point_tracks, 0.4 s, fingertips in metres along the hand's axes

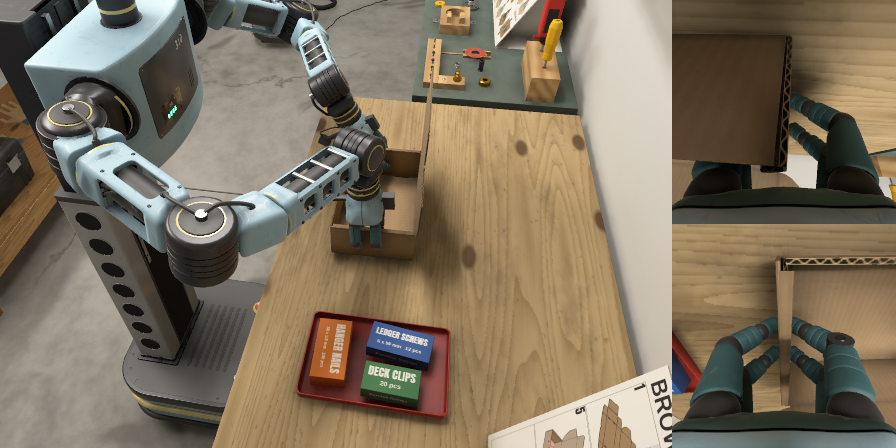R 64 30 1040, 13 67 73, 15 -74 65, 4, tips 19 -11 131, 19 10 131, -19 10 131, -19 -11 131. L 98 -129 1216, 51 69 52, 19 -67 71, 5, tips 19 12 130, 19 -9 129, -19 -9 129, -19 11 129. Base. Camera 1675, -2 -69 -73
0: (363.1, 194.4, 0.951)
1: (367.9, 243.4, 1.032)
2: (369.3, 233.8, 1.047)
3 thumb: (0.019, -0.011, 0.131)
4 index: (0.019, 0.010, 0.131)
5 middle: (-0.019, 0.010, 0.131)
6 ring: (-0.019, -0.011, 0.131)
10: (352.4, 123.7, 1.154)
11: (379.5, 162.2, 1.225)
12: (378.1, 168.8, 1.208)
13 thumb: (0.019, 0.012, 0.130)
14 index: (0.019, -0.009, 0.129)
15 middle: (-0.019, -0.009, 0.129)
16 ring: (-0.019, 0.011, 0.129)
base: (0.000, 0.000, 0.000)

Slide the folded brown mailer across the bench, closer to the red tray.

0: (362.9, 193.9, 0.951)
1: (367.5, 244.6, 1.029)
2: (369.3, 231.9, 1.050)
3 thumb: (0.019, -0.015, 0.131)
4 index: (0.019, 0.015, 0.131)
5 middle: (-0.019, 0.014, 0.131)
6 ring: (-0.019, -0.015, 0.131)
10: (352.1, 123.6, 1.154)
11: (379.5, 161.2, 1.228)
12: (377.7, 169.7, 1.205)
13 thumb: (0.019, 0.016, 0.130)
14 index: (0.019, -0.014, 0.129)
15 middle: (-0.019, -0.014, 0.129)
16 ring: (-0.019, 0.016, 0.130)
